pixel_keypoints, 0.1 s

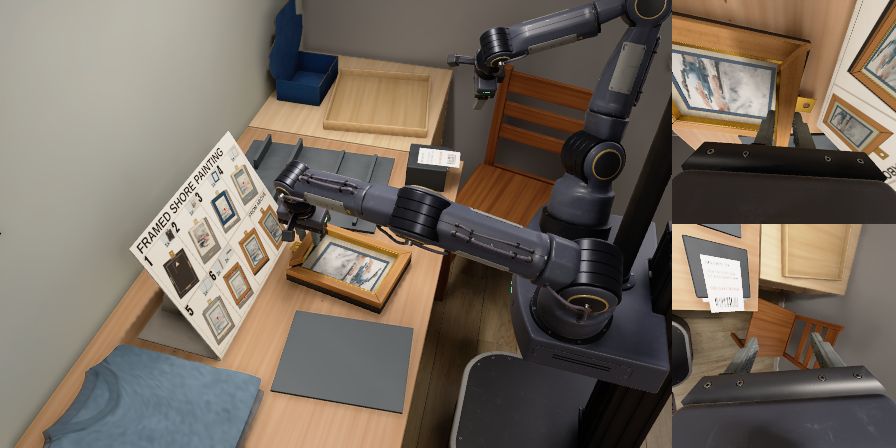R 369 -346 1654, 2 24 97, 4 -97 24, 76. L -63 33 1514, 11 54 83, -93 -24 28, 24. Base. Camera 1080, 1 -76 -65

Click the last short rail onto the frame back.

R649268500 L463477508467518506475520509 B500500500
